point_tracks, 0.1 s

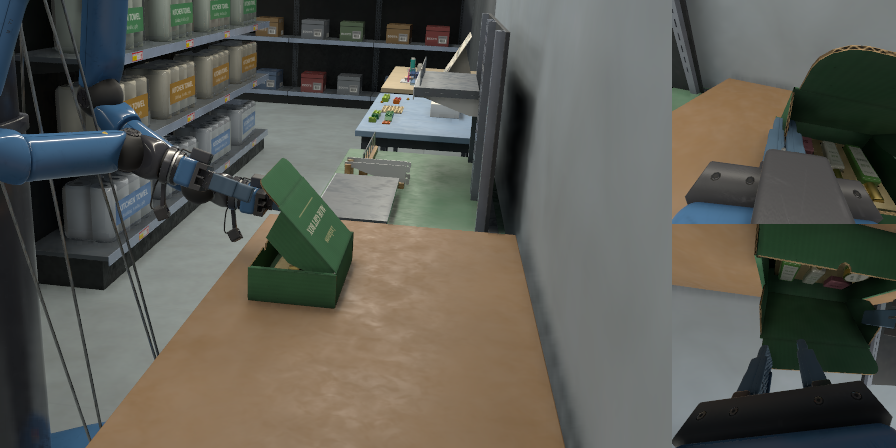R -164 -56 1386, 94 34 5, -4 -3 100, 37. L -66 -36 1576, 98 19 -8, -13 29 -95, 6. Base. Camera 573, 4 -95 -31
0: (181.4, 169.1, 1.380)
1: (243.1, 192.1, 1.358)
2: (245.5, 192.3, 1.415)
10: (246.1, 194.4, 1.585)
11: (301.6, 207.3, 1.564)
12: (303.8, 203.9, 1.588)
base: (0.000, 0.000, 0.000)

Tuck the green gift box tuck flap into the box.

0: (188.8, 142.0, 1.384)
1: (250.2, 168.7, 1.369)
2: (247.5, 174.8, 1.428)
10: (246.6, 194.8, 1.585)
11: (302.1, 207.8, 1.564)
12: (304.2, 204.4, 1.588)
